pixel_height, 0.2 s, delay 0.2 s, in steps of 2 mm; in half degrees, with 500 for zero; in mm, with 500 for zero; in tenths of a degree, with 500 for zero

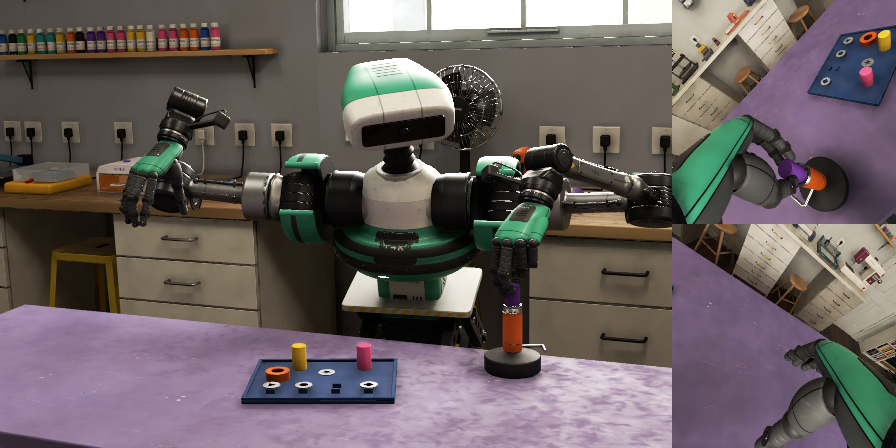R -335 340 1885, 0 100 0, -55 0 -84, 96, tips 15 -12 123, 21 106 124, 4 106 125, -13 107 122, -28 104 102. L 275 434 1643, 0 100 1, 60 -1 80, 16, tips 15 -30 124, 24 -60 125, 6 -62 125, -10 -42 56, -22 -41 51. Base. Camera 1401, -1 19 98, 100 3 0

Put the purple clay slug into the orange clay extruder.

R161213531 L511294475500500500485t501485495i498508497m500507497r500500500l500500500 B500500500
